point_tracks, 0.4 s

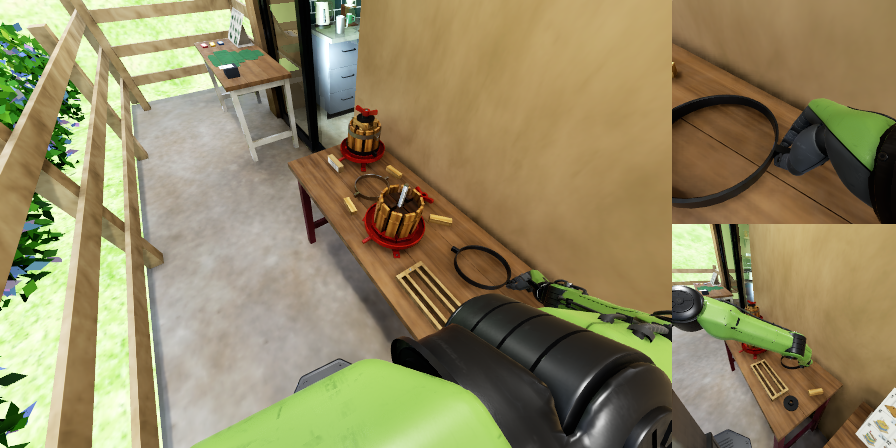R 609 210 777, -17 41 89, 78 -50 38, 0, tips 15 38 124, 16 59 125, 7 45 63, -10 43 56. Base. Head -23 53. Camera 793, 0 -61 -80
0: (545.5, 276.5, 0.670)
1: (509.1, 285.2, 0.773)
2: (511.9, 281.7, 0.781)
3: (0.015, 0.038, 0.124)
4: (0.016, 0.059, 0.125)
5: (0.007, 0.045, 0.063)
6: (-0.010, 0.043, 0.056)
base: (0.000, 0.000, 0.000)
head: (-0.400, 0.919)

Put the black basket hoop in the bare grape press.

0: (550.3, 267.2, 0.647)
1: (515.6, 281.0, 0.746)
2: (518.5, 277.5, 0.753)
3: (0.018, 0.065, 0.112)
4: (0.021, 0.032, 0.112)
6: (-0.010, 0.042, 0.056)
head: (-0.399, 0.920)
